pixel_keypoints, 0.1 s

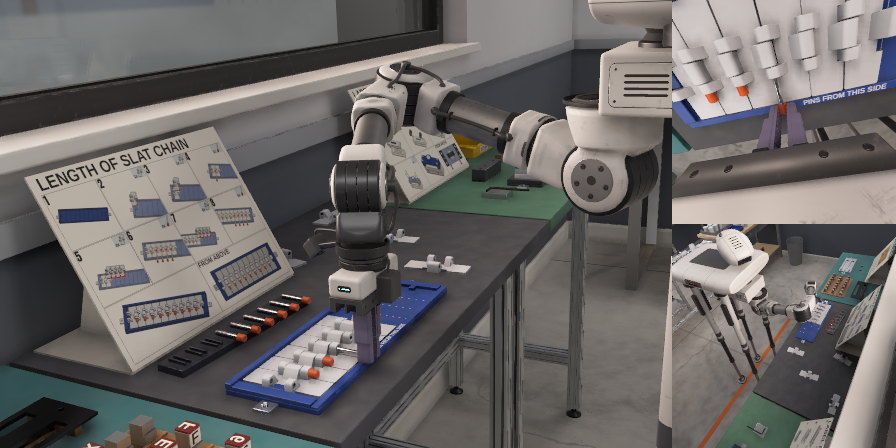R 43 168 1048, 6 96 27, 47 -27 84, 10. Base. Camera 477, -5 -96 -28

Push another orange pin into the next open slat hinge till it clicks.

R517557506518689509525680502 B500500500
